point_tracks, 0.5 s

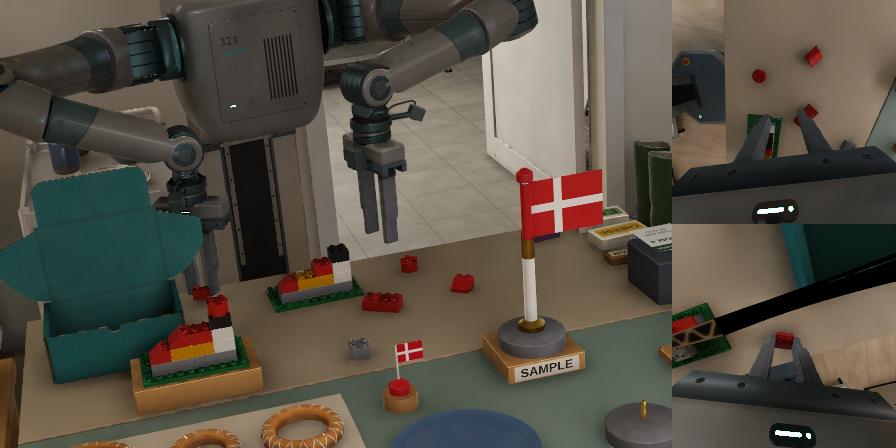R -237 112 2003, 10 93 36, -97 1 25, 30. L 78 11 1929, 10 93 36, 50 27 -83, 50. Base. Camera 832, -10 -93 -36
0: (192.2, 223.3, 1.960)
1: (215.5, 285.6, 1.996)
2: (189.0, 285.5, 2.009)
10: (373.8, 163.5, 1.886)
11: (391.1, 235.0, 1.900)
12: (369.4, 223.9, 1.959)
base: (0.000, 0.000, 0.000)

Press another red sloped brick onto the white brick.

0: (224.9, 167.3, 1.972)
1: (244.8, 229.5, 2.013)
2: (222.5, 231.3, 2.016)
10: (439.1, 173.7, 1.874)
11: (462.3, 242.6, 1.897)
12: (426.6, 237.0, 1.937)
